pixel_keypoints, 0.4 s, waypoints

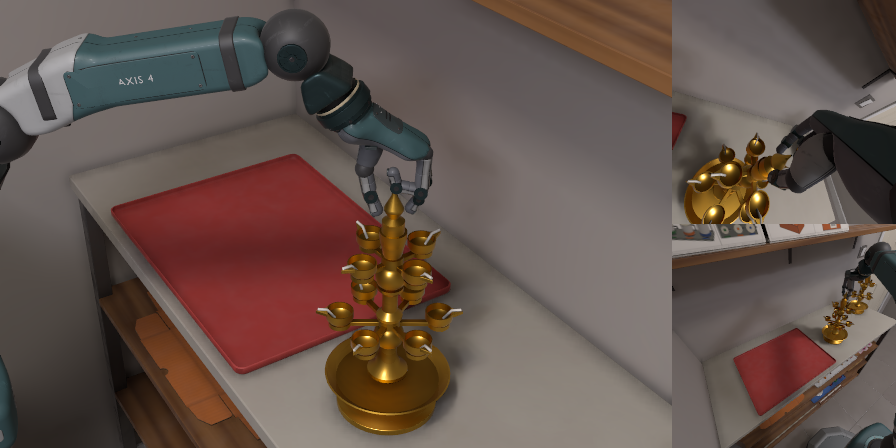R 70 -23 1154, 0 84 55, 100 3 -4, 14, tips 12 26 124, 19 66 125, 7 44 70. Base. Camera 930, 0 -83 -55

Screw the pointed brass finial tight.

R561335500549470500566470500t494515499i506485497m500500500 B500500500
